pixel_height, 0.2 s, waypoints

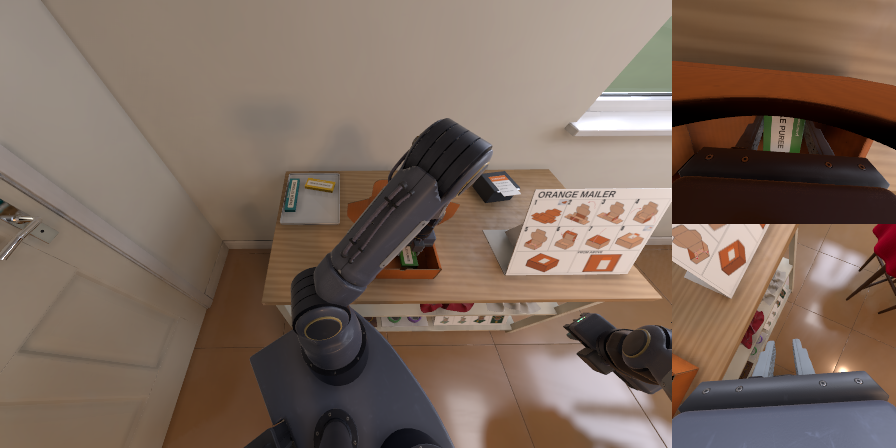R 513 521 80, 41 88 24, 50 0 -86, 24. L 254 699 398, 0 100 0, 100 0 -1, 55. Base. Head 57 53. Camera 727, 0 80 60, 100 0 0

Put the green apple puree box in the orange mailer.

R583342206 L406252019500500500513 B500500500 E500500
